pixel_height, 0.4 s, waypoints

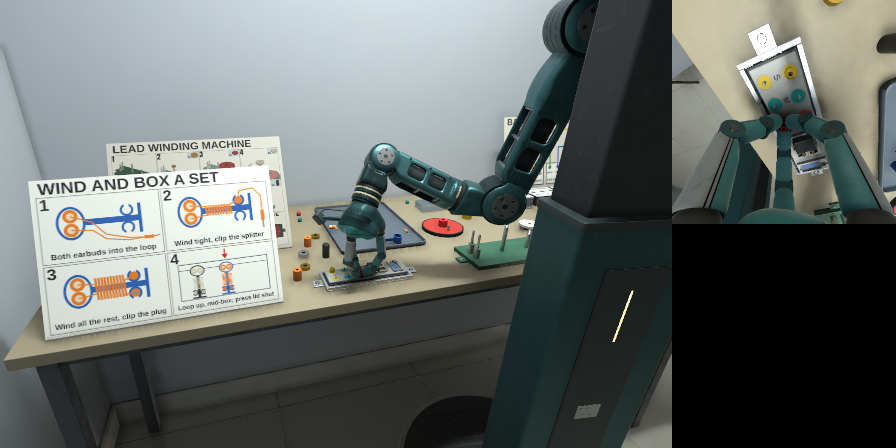R 57 436 748, 0 100 0, 57 0 82, 8, tips 0 -12 152, 10 6 151, -12 7 152. Base. Camera 468, 0 40 92, 100 -1 0

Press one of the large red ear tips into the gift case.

R359269031499500499492t500509496i489494494m513491493 B501500499
